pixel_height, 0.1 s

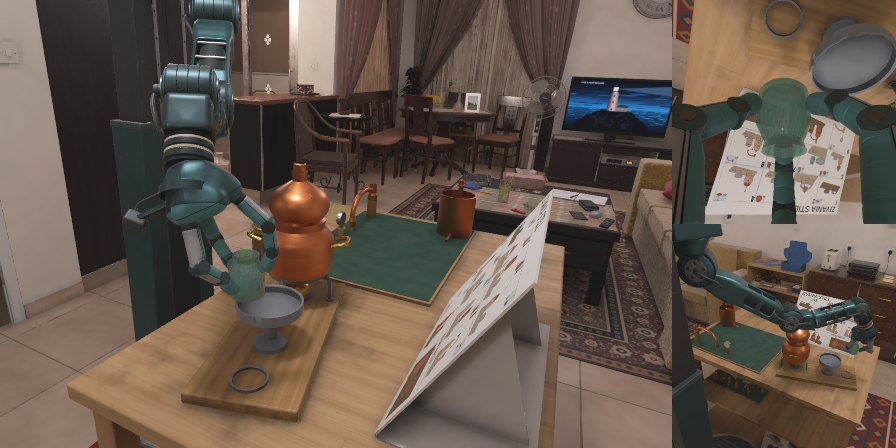R -113 259 542, 43 90 3, 38 -21 90, 43, tips 0 -30 152, 26 15 153, -26 15 152. Base. Camera 453, 1 33 94, 100 -4 0

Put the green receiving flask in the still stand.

R243282177500500500485t500508497i490492496m509493497 B500500500
